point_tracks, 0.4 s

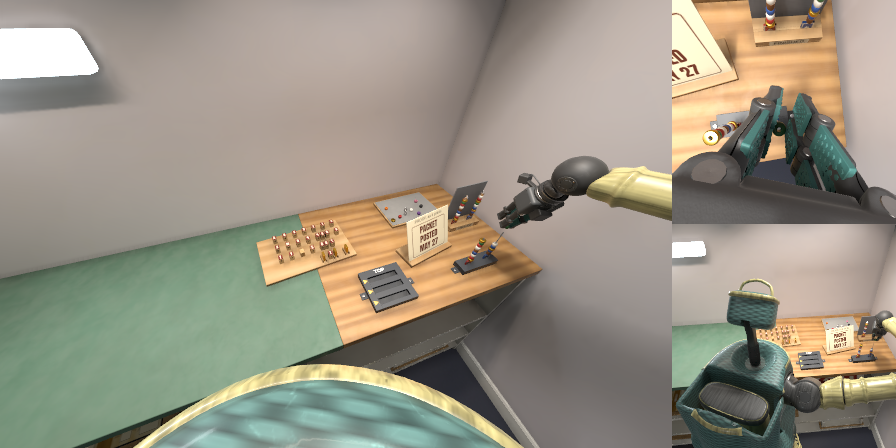R 547 -15 712, 3 40 92, 100 4 -5, 15. Base. Camera 669, 0 -73 -68
0: (537.5, 199.6, 0.602)
1: (501.5, 218.0, 0.713)
2: (512.9, 218.4, 0.711)
base: (0.000, 0.000, 0.000)

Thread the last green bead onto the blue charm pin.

0: (534.9, 205.4, 0.608)
1: (500.0, 222.7, 0.719)
2: (510.5, 223.2, 0.718)
